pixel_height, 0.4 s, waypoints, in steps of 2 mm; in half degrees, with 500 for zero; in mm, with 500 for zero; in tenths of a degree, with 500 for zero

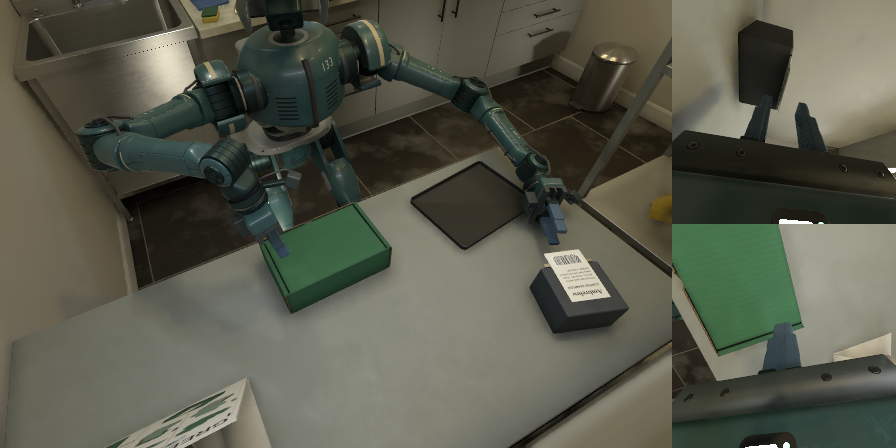R -134 585 437, 29 95 -14, 40 -25 -88, 0. L 444 666 518, -8 0 -100, 1 -100 0, 30. Base. Camera 1542, -4 76 65, 100 5 0

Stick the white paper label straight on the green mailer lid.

R281249478500500500500 L561250438499500499500 B500500500
